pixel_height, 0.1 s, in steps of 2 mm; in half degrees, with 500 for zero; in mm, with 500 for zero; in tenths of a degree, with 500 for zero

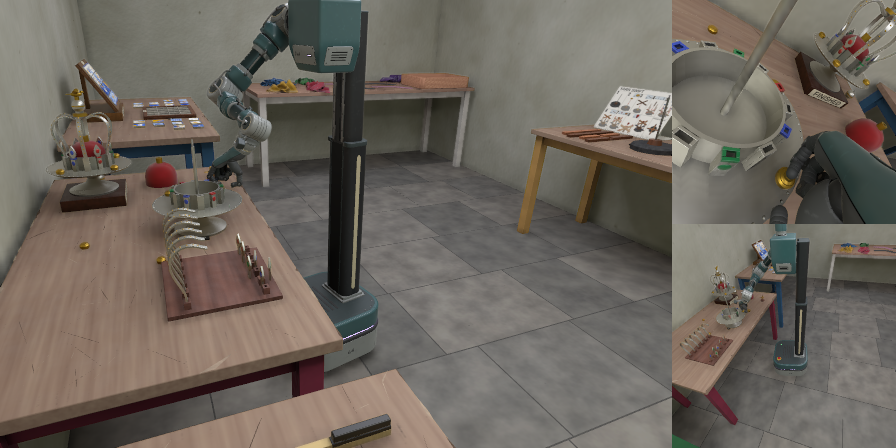R -339 482 1365, 1 100 0, -99 1 13, 17, tips 17 24 106, 17 68 105, 6 43 74, -10 41 64, -21 39 59. Base. Camera 1308, 1 40 92, 100 -3 0

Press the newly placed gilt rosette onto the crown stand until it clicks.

R226189409500500499501t501500500i499501503m500500500r500499501l500500500 B500500500
